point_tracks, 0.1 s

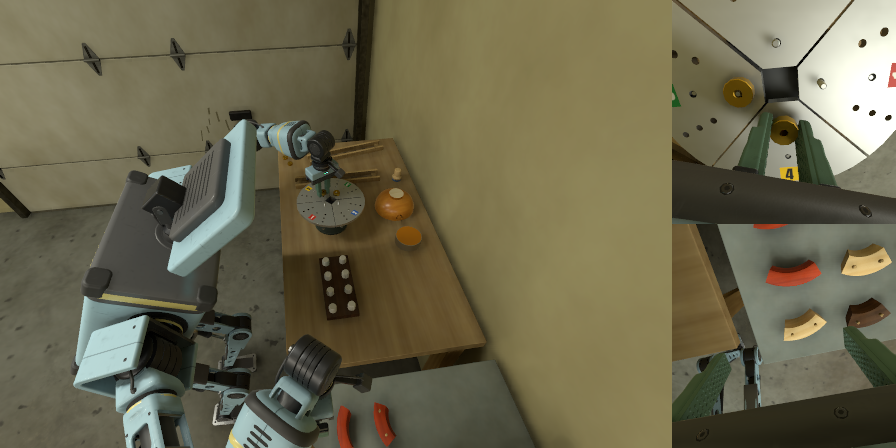R -34 362 676, 1 67 74, 15 74 -66, 110. L -48 -120 1214, 0 67 74, -82 43 -38, 24. Base. Camera 1769, 0 -67 -74
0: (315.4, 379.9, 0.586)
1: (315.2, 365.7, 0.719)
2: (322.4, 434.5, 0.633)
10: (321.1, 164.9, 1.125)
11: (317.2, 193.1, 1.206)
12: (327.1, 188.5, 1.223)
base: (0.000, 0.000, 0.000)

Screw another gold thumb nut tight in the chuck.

0: (315.4, 380.0, 0.586)
1: (315.3, 365.7, 0.718)
2: (322.4, 434.5, 0.633)
10: (321.1, 166.3, 1.130)
11: (319.9, 193.0, 1.215)
12: (324.4, 191.0, 1.223)
